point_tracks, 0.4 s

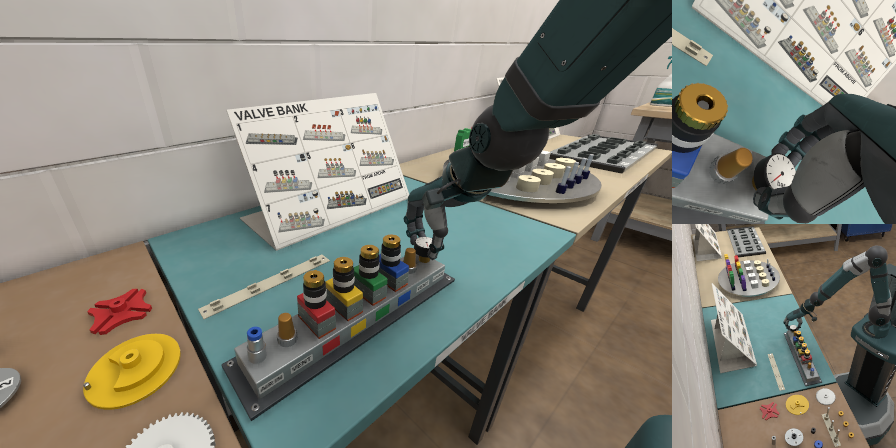R 152 34 540, 7 87 49, -32 -45 83, 32, tips 16 22 124, 21 69 125, 4 69 126. Base. Camera 360, -2 -88 -47
0: (429.4, 177.3, 0.481)
1: (432.5, 250.9, 0.518)
2: (415.6, 235.6, 0.562)
3: (0.016, 0.022, 0.124)
4: (0.021, 0.069, 0.125)
5: (0.004, 0.069, 0.126)
base: (0.000, 0.000, 0.000)

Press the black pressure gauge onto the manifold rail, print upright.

0: (428.0, 185.5, 0.487)
1: (428.7, 255.1, 0.531)
2: (417.0, 244.1, 0.562)
3: (0.018, 0.054, 0.113)
4: (0.020, 0.050, 0.119)
5: (0.005, 0.058, 0.121)
